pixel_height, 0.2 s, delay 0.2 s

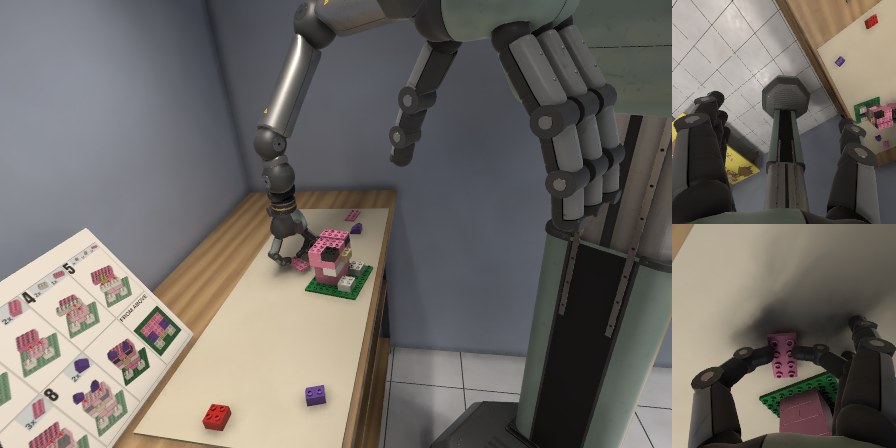R -169 532 835, 0 100 1, 75 0 66, 17, tips 0 -20 130, 23 78 145, 0 15 131, -23 78 145. L 92 102 264, 0 100 0, -61 0 79, 126, tips 0 76 145, 23 -74 147, 0 -74 147, -23 -74 147. Base. Camera 555, -5 46 88, 99 11 0

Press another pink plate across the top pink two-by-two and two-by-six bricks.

R294261015500500500485t500505497i500500500m500492496r500499500 L476166452500500500500 B500500500
